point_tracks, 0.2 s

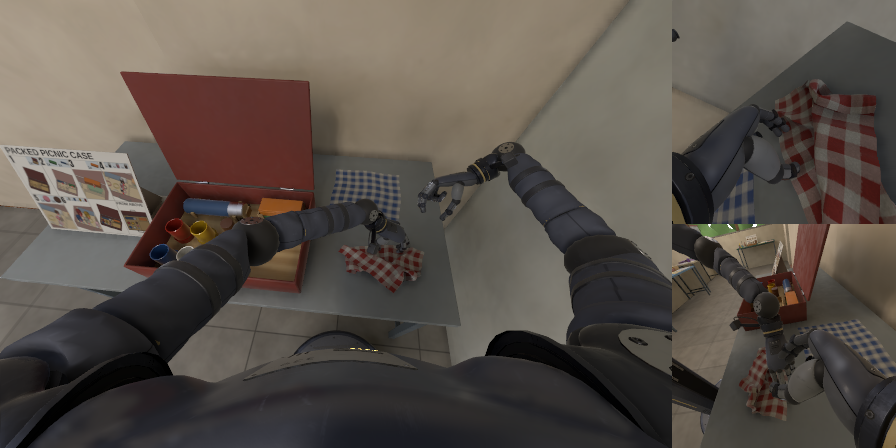R 279 -34 638, -33 91 26, -89 -39 25, 40, tips 15 20 125, 23 74 125, 7 74 125, -10 40 66, -22 39 59. L 184 83 778, 0 53 85, -100 -2 1, 52, tips 15 -14 124, 24 -80 126, 7 -80 125, -10 -41 66, -21 -39 59. Base. Head -3 58. Camera 726, 0 -53 -85
0: (452.4, 170.1, 0.607)
1: (443.3, 214.9, 0.631)
2: (422.5, 207.0, 0.646)
3: (0.015, 0.020, 0.125)
4: (0.023, 0.074, 0.125)
5: (0.007, 0.074, 0.125)
6: (-0.010, 0.040, 0.066)
7: (-0.022, 0.039, 0.059)
10: (396.0, 229.6, 0.676)
11: (377.6, 246.9, 0.778)
12: (398.2, 247.2, 0.778)
13: (0.015, -0.014, 0.124)
14: (0.024, -0.080, 0.126)
15: (0.007, -0.080, 0.125)
16: (-0.010, -0.041, 0.066)
17: (-0.021, -0.039, 0.059)
base: (0.000, 0.000, 0.000)
head: (-0.053, 1.013)

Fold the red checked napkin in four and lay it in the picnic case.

0: (452.4, 170.2, 0.607)
1: (443.3, 215.0, 0.631)
2: (422.5, 207.1, 0.646)
5: (0.006, 0.075, 0.125)
7: (-0.021, 0.039, 0.059)
10: (395.9, 230.0, 0.678)
11: (377.5, 247.1, 0.780)
12: (398.2, 247.4, 0.780)
13: (0.015, -0.013, 0.125)
14: (0.024, -0.080, 0.125)
head: (-0.053, 1.011)
